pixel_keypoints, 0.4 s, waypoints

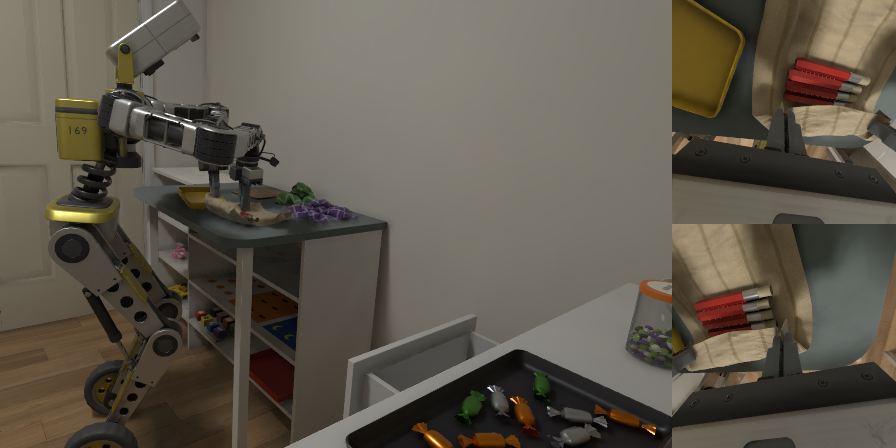R -279 -61 1372, -16 93 33, 66 35 -66, 2. L -393 -100 1487, 4 99 9, 68 4 -73, 2. Base. Camera 1142, 7 -97 -23

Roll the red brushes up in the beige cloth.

R421410515414464516419470512 L386397513391452511385452516 B500500499
